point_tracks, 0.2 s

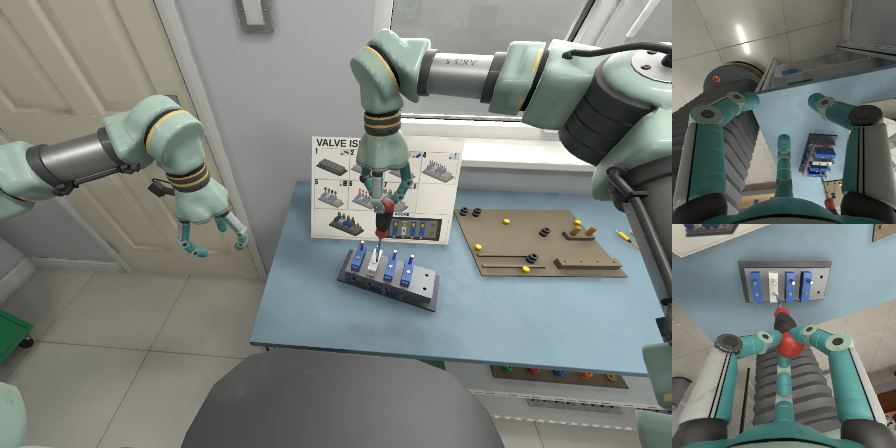R 95 -43 529, 12 76 63, 63 44 -64, 13, tips 0 -11 143, 13 7 144, -15 8 144. L -239 33 542, 0 69 72, -24 -70 67, 63, tips 0 39 147, 34 -20 147, -34 -20 146. Base. Head 5 46. Camera 1393, 0 -69 -72
0: (381.6, 145.1, 0.453)
1: (376.0, 198.6, 0.540)
2: (388.1, 204.8, 0.519)
3: (0.000, -0.011, 0.143)
4: (0.013, 0.007, 0.144)
5: (-0.015, 0.008, 0.144)
10: (198.0, 194.4, 0.455)
11: (220.9, 224.9, 0.570)
12: (218.9, 254.6, 0.514)
13: (0.000, 0.039, 0.147)
14: (0.034, -0.020, 0.147)
15: (-0.034, -0.020, 0.146)
base: (0.000, 0.000, 0.000)
head: (0.082, 0.798)

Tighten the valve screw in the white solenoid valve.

0: (378.1, 149.5, 0.443)
1: (375.9, 202.6, 0.530)
2: (385.9, 203.1, 0.524)
3: (-0.001, -0.011, 0.143)
4: (-0.009, 0.004, 0.131)
5: (0.006, 0.004, 0.132)
10: (198.2, 194.4, 0.455)
11: (221.1, 224.8, 0.570)
12: (219.0, 254.6, 0.514)
15: (-0.034, -0.019, 0.146)
